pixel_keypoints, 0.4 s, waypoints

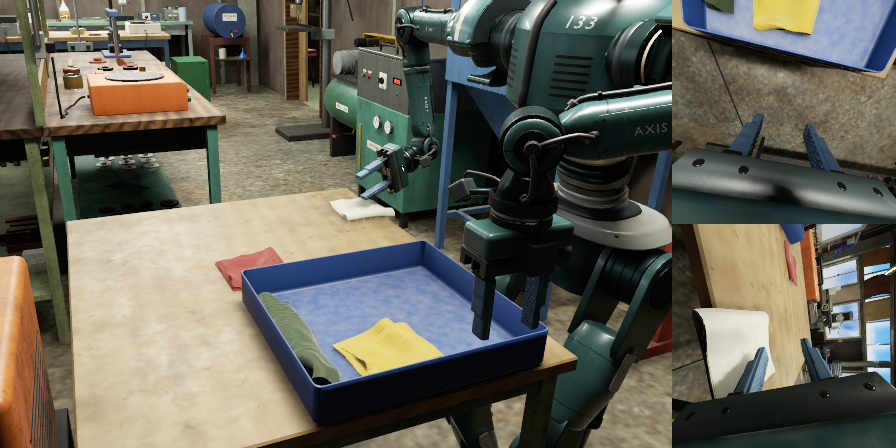R 68 -93 1469, -76 49 -43, -23 -82 -53, 46. L 192 110 688, -2 93 36, 93 -12 36, 57. Base. Camera 518, 2 -93 -37

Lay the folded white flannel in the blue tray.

R594429515556468520553432524 L682496500 B500500500
